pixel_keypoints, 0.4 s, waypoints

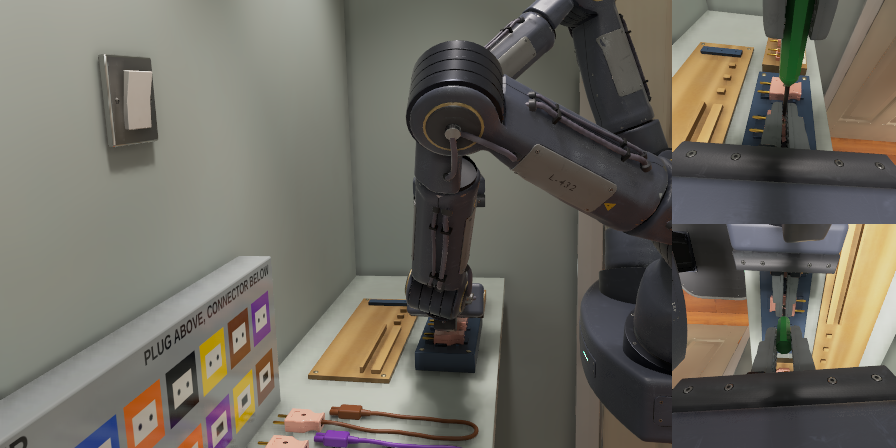R 185 43 1137, 6 98 19, -99 3 13, 15. L 189 137 1150, 24 23 94, 97 -1 -25, 4. Base. Camera 417, -5 -98 -18

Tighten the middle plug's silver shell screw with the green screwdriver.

R610430501616541495608538506 L607610500623623499605623500 B500500500
